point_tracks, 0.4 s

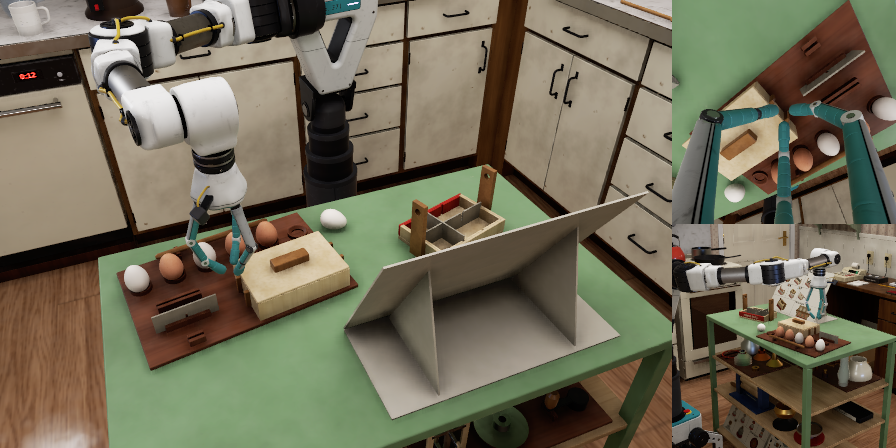R -177 69 959, 0 77 63, -78 -40 49, 16, tips 0 -15 200, 13 7 200, -12 7 199. Base. Camera 737, -3 -80 -60
0: (221.1, 207.7, 0.883)
1: (237.5, 268.8, 0.950)
2: (222.7, 259.4, 0.968)
3: (0.000, -0.015, 0.200)
4: (0.013, 0.007, 0.200)
5: (-0.012, 0.007, 0.199)
base: (0.000, 0.000, 0.000)

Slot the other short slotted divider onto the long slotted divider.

0: (157.0, 231.1, 0.870)
1: (176.1, 294.6, 0.930)
2: (168.4, 281.7, 0.955)
3: (0.000, -0.014, 0.199)
4: (0.013, 0.008, 0.199)
5: (-0.012, 0.007, 0.200)
